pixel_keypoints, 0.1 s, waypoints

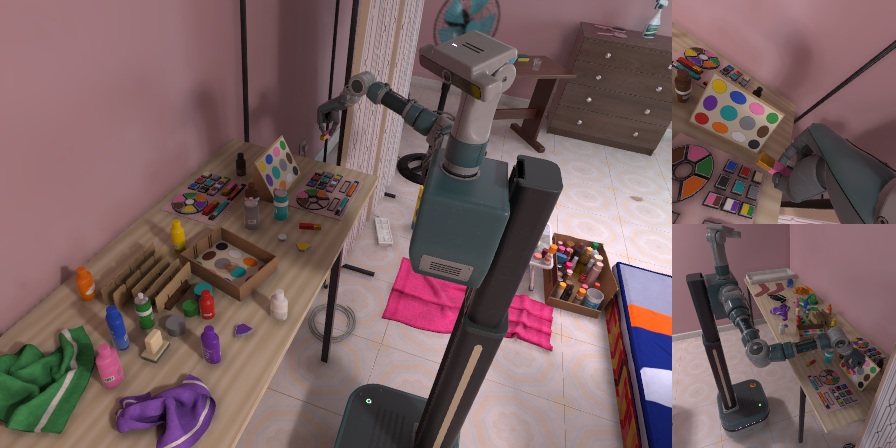R -31 -324 1681, -9 79 61, -88 -35 32, 4, tips 15 33 124, 16 60 125, 7 44 65, -10 42 58, -22 41 52. Base. Camera 988, 9 -79 -61

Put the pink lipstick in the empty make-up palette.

R493312500492361501488360499t501506498i501494498m500500500r501499501l501499500 B461516483
